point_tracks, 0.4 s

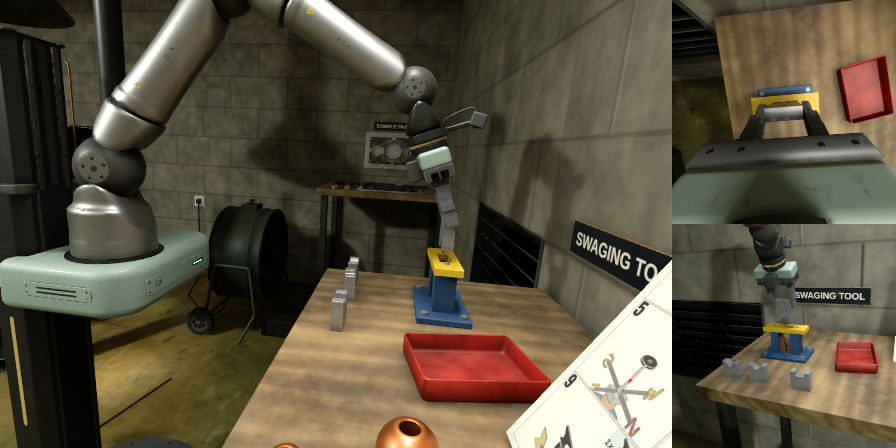R 197 -11 649, 31 94 13, -16 19 -97, 50. Camera 278, 5 -98 -20
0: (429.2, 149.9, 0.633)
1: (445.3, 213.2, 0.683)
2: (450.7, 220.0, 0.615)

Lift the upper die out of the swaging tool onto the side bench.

0: (423.2, 148.8, 0.634)
1: (440.2, 212.5, 0.679)
2: (444.2, 218.2, 0.621)
